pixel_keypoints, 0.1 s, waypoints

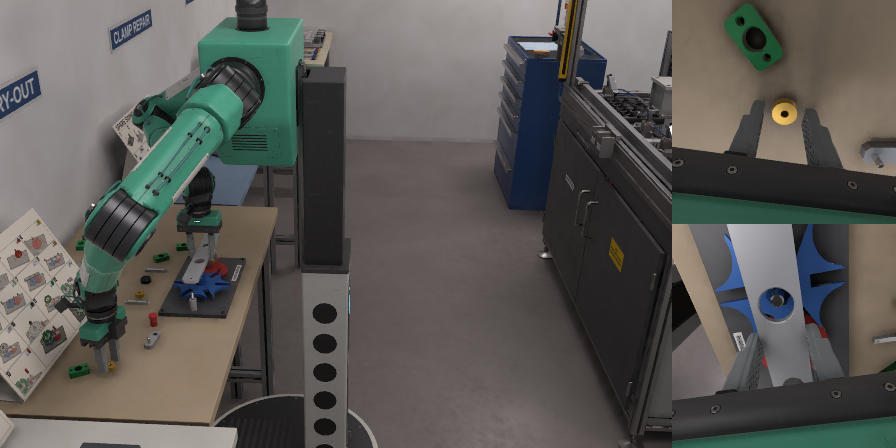R -362 80 1924, -1 91 43, -100 -3 5, 41. L -517 313 1625, -1 90 43, 31 -41 86, 37. Base. Camera 1009, 1 -90 -43

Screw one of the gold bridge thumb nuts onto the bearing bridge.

R363486501375547502357546502 L267643503277704493272712512 B500499500
